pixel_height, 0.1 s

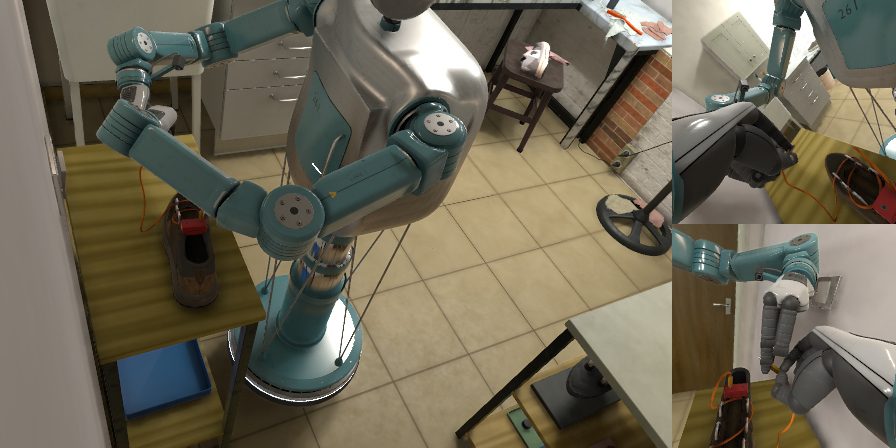R -180 752 785, 49 78 -39, -25 -30 -92, 0, tips 18 37 107, 19 53 108, 6 43 68. L -160 731 786, 6 97 23, -1 23 -97, 0, tips 15 -36 124, 16 -55 125, 7 -44 67. Base. Camera 1010, 17 73 66, 97 -23 0

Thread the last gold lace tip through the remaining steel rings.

R155156258t500500499i500501499m500500502 L166149278t501492497i501508497m500500498 B500500500
